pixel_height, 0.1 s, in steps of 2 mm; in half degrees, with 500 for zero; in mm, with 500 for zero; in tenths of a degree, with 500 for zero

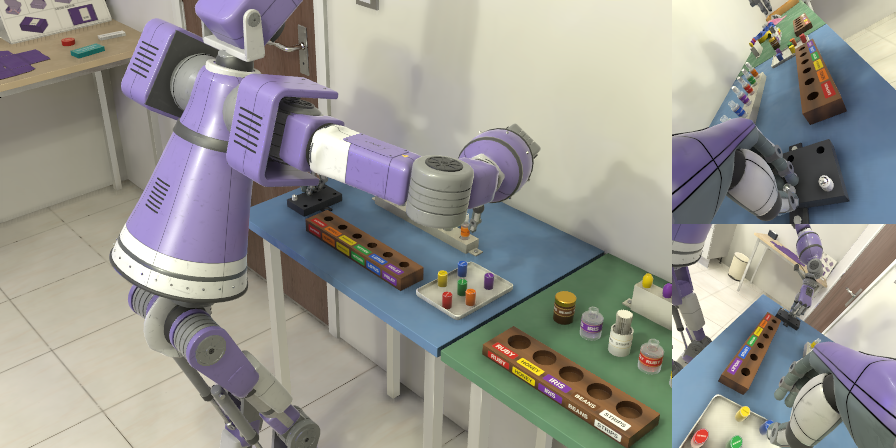R 226 875 1475, 0 100 0, -55 0 83, 26, tips 15 26 124, 23 67 125, 6 67 125, -10 40 66. L -101 1012 1891, 0 100 0, -85 0 52, 7, tips 15 -34 125, 24 -54 126, 6 -57 125, -10 -41 66. Base. Camera 1868, -2 51 86, 100 3 0

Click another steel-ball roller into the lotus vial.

R464220497500500500499t500500500i500500500m500500500r500501500 L308187428500500500493t501491498i499501499m500504499r500500497 B500500500
